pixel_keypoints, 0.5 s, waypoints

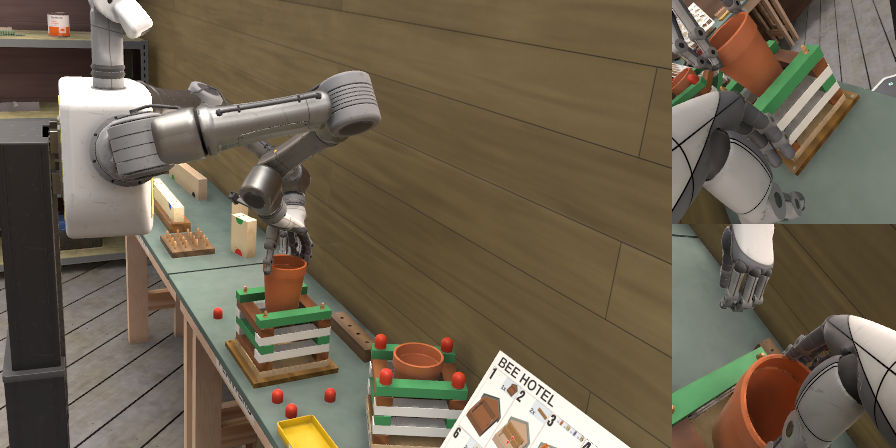R -128 93 1760, -9 95 30, 64 -17 75, 98, tips 9 -5 134, 25 109 136, 7 108 136, -11 105 132. L -136 98 1995, -7 94 33, -8 -33 94, 35, tips 14 -25 134, 25 -76 135, 6 -76 135, -12 -77 132. Camera 926, 7 -94 -33

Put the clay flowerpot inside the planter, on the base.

R449524512430602516459587509t498522502i499491502m499494500r501496500 L451490500449546502450559498t499501500i500499500m500501500
